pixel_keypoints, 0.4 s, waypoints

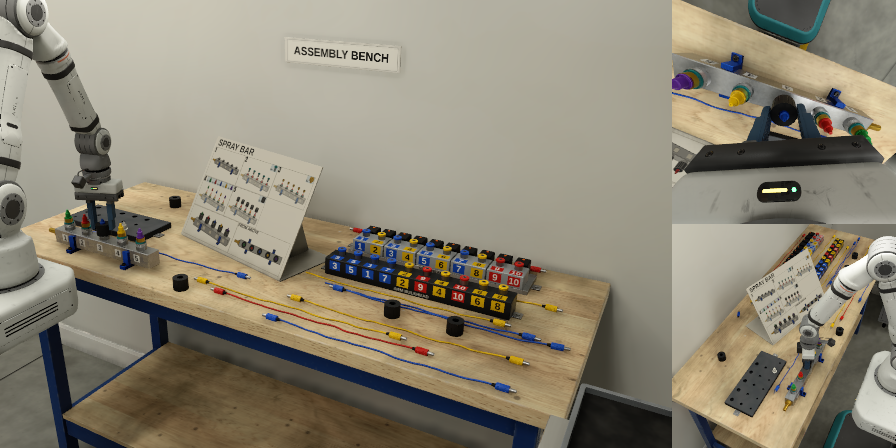R -609 1 1711, -2 93 37, -100 -5 7, 36. Base. Camera 741, 1 -93 -38

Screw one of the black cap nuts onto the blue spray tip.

R263434500281500500255498500 B500500500
